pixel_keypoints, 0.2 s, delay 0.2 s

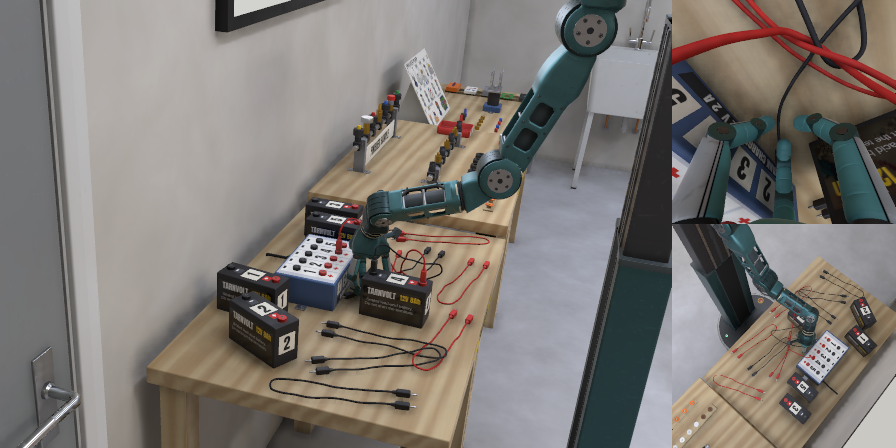R 72 152 1877, -6 92 39, 22 39 -89, 27, tips 0 -22 152, 19 11 153, -19 11 153. Base. Camera 888, 6 -92 -39

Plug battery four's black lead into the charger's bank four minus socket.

R533528501526589499530601503i500500500m500500500 B500500500
